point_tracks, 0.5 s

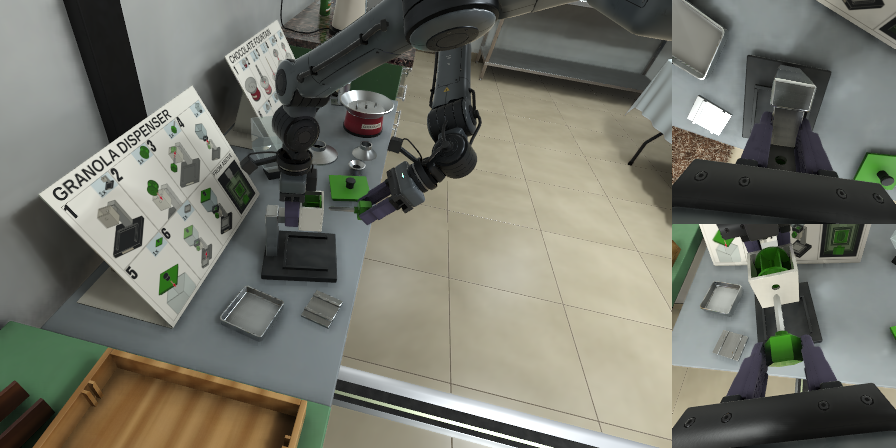R 66 -31 811, -78 48 41, -2 -67 74, 41. L -94 -19 817, -11 74 66, -3 -67 75, 30. Base. Camera 667, 11 -74 -66
0: (413.9, 179.3, 0.762)
1: (366.9, 218.2, 0.788)
2: (364.5, 199.9, 0.833)
10: (293.1, 167.5, 0.737)
11: (292.0, 206.8, 0.835)
12: (290.7, 221.7, 0.798)
base: (0.000, 0.000, 0.000)

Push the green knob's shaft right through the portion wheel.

0: (409.0, 177.9, 0.763)
1: (362.2, 215.4, 0.792)
2: (360.2, 200.2, 0.830)
10: (293.3, 167.3, 0.737)
11: (292.0, 207.8, 0.832)
12: (290.9, 220.1, 0.802)
